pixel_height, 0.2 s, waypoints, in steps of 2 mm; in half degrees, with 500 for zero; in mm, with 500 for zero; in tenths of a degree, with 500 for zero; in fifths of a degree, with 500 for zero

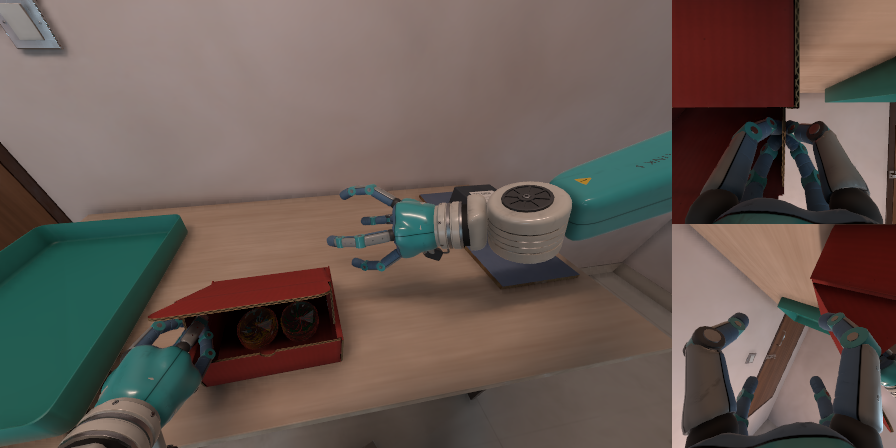R 28 229 280, -84 37 39, -51 -30 -81, 99, tips 0 -56 124, 56 0 124, 0 56 124, -56 0 124. L -201 310 161, -13 41 90, -66 64 -39, 3, tips 0 8 123, 8 0 123, 0 -8 123, -8 0 123. Base. Head -23 38. Camera 1199, 0 61 79, 100 0 0

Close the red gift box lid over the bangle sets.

R342219488505483494517t500489500i511500500m500511500r489500500 L194326444500500500497t500490494i488502493m499513493r511502494 B500500500
